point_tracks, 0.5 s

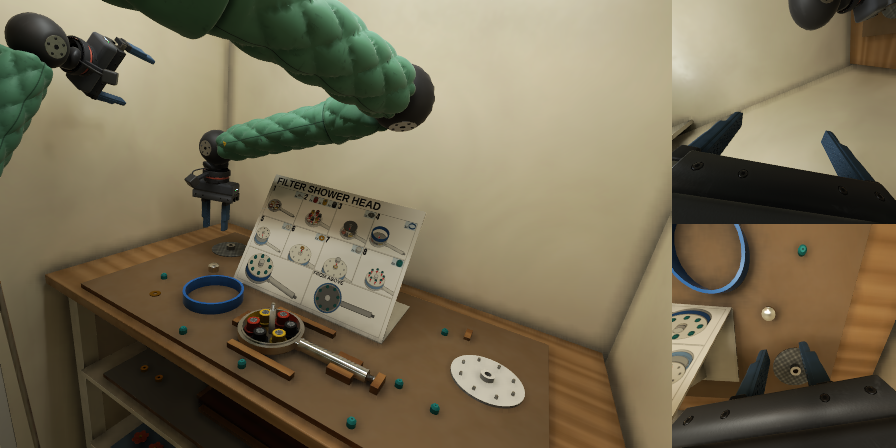R -329 1 998, -13 94 31, -97 -18 16, 42. L -463 -329 837, 25 -6 97, -67 71 22, 110. Base. Camera 486, 12 -94 -32
0: (215.6, 180.2, 0.961)
1: (224.9, 225.4, 0.993)
2: (204.1, 221.2, 1.003)
10: (84.2, 59.4, 0.721)
11: (116.8, 101.0, 0.851)
12: (148.1, 55.9, 0.823)
base: (0.000, 0.000, 0.000)

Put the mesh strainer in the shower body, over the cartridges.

0: (229.4, 195.4, 1.065)
1: (237.4, 235.8, 1.098)
2: (219.0, 231.7, 1.110)
10: (84.4, 59.2, 0.721)
11: (117.0, 100.9, 0.851)
12: (148.4, 55.8, 0.823)
